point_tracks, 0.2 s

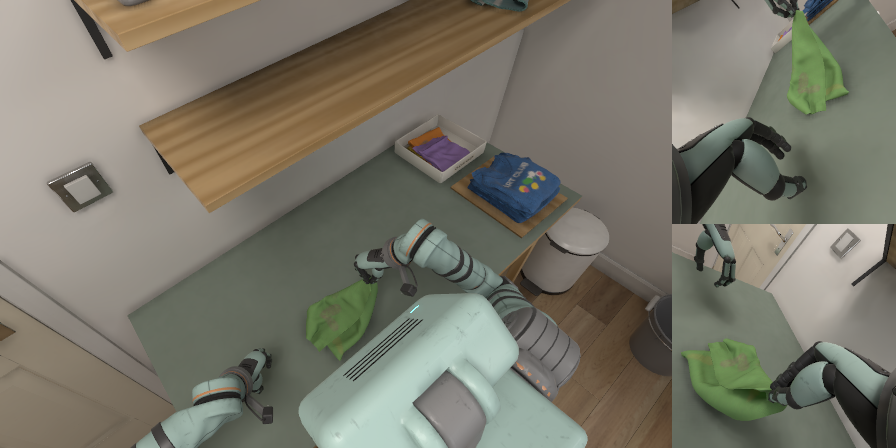R 73 126 873, 3 61 79, -93 -27 24, 0, tips 11 30 105, 16 39 104, 4 40 105. L -158 329 831, 7 62 78, -15 78 -61, 36, tips 13 -15 104, 18 -64 106, 3 -63 105. Base. Camera 1720, -7 -62 -78
0: (369.1, 249.0, 0.778)
1: (371.1, 279.6, 0.871)
2: (362.7, 276.9, 0.876)
3: (0.011, 0.030, 0.105)
4: (0.016, 0.039, 0.104)
5: (0.004, 0.040, 0.105)
10: (248.7, 355.8, 0.737)
11: (258.6, 388.5, 0.814)
12: (265.4, 362.2, 0.848)
13: (0.013, -0.015, 0.104)
14: (0.018, -0.064, 0.106)
15: (0.003, -0.063, 0.105)
base: (0.000, 0.000, 0.000)

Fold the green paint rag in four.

0: (371.3, 250.3, 0.790)
1: (373.3, 280.2, 0.883)
2: (365.0, 277.7, 0.887)
3: (0.014, 0.047, 0.099)
4: (0.017, 0.031, 0.100)
5: (0.004, 0.037, 0.103)
10: (251.6, 355.0, 0.741)
11: (261.1, 387.6, 0.818)
12: (267.9, 361.6, 0.852)
14: (0.018, -0.063, 0.105)
